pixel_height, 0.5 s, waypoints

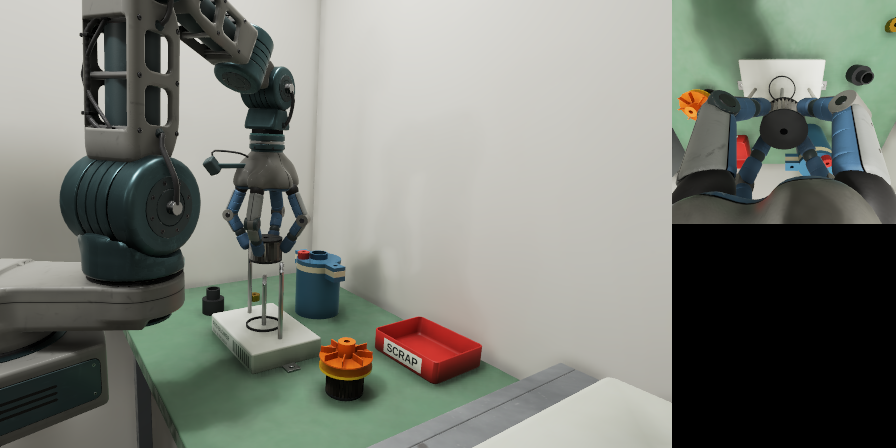R -115 186 771, 0 100 0, 19 0 98, 51, tips 0 -35 157, 35 0 156, 0 35 157, -35 0 156. Base. Camera 375, 1 19 98, 100 -5 0

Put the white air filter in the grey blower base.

R264273132499500500485t500510497i485500495m500484494r515500495 B500500500
